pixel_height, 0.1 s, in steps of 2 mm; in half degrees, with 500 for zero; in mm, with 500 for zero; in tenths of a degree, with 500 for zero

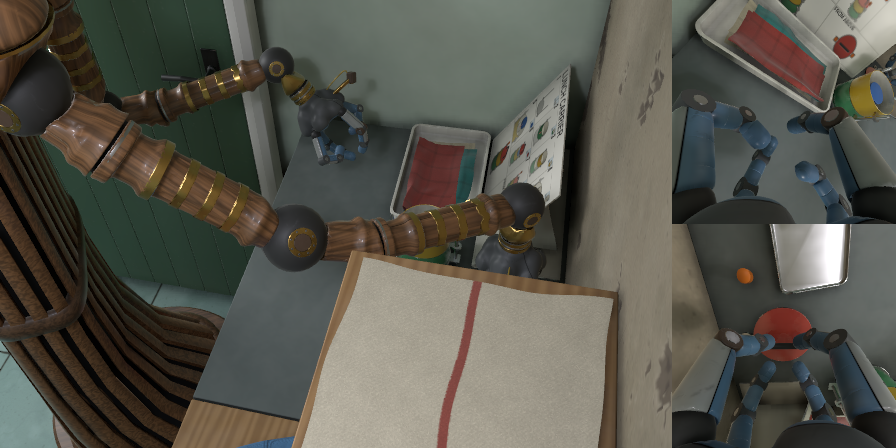R 264 1273 894, 0 100 0, -48 0 88, 43, tips 0 -32 179, 32 0 178, 0 31 179, -31 0 178. L -27 1249 1324, 62 74 -27, 65 -67 -36, 27, tips 0 19 172, 34 0 132, 0 -27 179, -34 0 132. Base. Camera 2155, -5 75 66, 100 6 0

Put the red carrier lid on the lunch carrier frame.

R503298440500500500497t500503499i498500500m500498500r502500500 L356150453500500500501t500500501i500500500m500500501r500500501 B500500500
